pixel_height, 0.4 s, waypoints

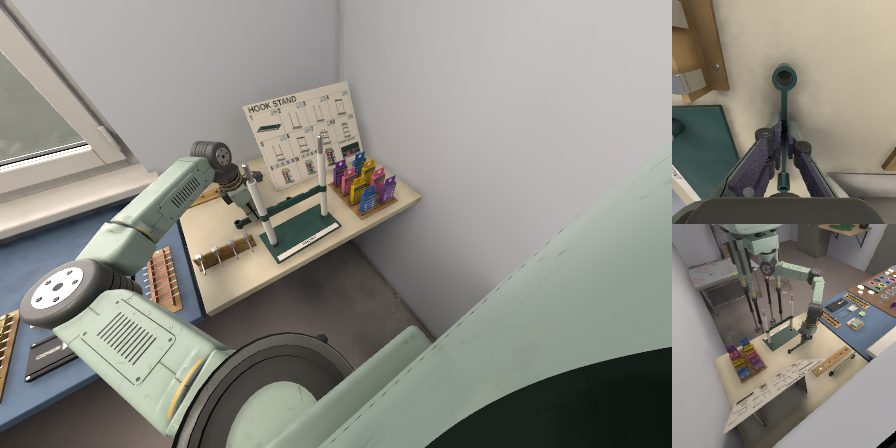R -273 564 506, 14 98 10, -58 0 81, 5. Base. Camera 591, 0 77 63, 100 0 0

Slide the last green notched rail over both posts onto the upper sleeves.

R249182180500499500495
